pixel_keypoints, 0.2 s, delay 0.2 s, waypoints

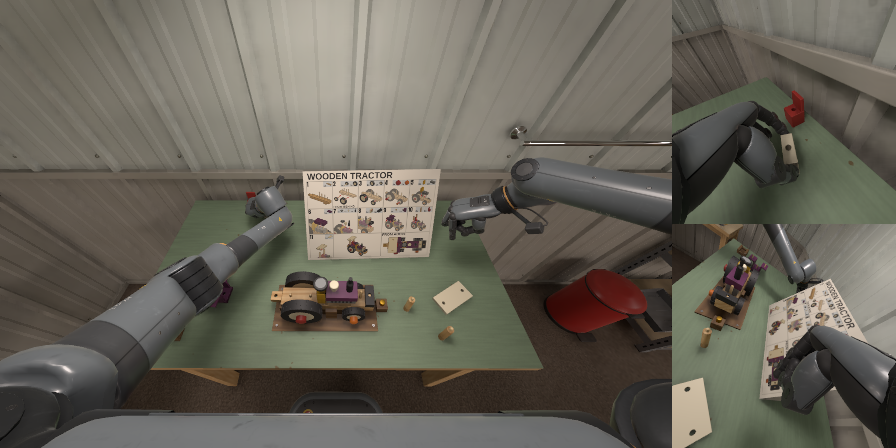R 323 28 648, 0 64 77, -94 -27 22, 0, tips 24 44 81, 23 47 124, 6 44 75, -13 40 67. L -268 -50 909, 14 26 96, 98 13 -18, 25, tips 15 -18 123, 26 -75 125, 6 -44 65, -13 -41 58. Base. Head 0 50. Camera 1528, 0 -64 -77

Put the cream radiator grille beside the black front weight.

R635468499t501499500i500499500m500500500r500499500 L414458485432476489426474486t503480496i498520495m500499498r500499499 B500500500 E500504
